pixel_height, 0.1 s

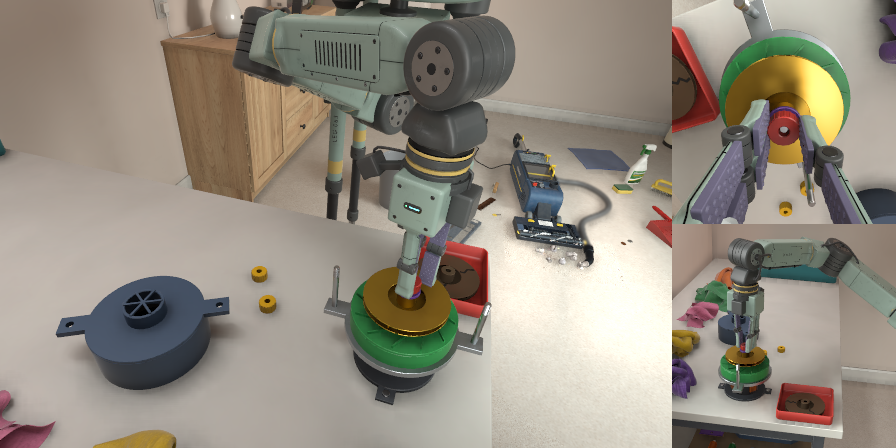R 107 332 351, 0 100 0, -58 0 -82, 23. Base. Camera 489, 3 59 80, 100 -4 0

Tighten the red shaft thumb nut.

R411274157500467500510 B500500500
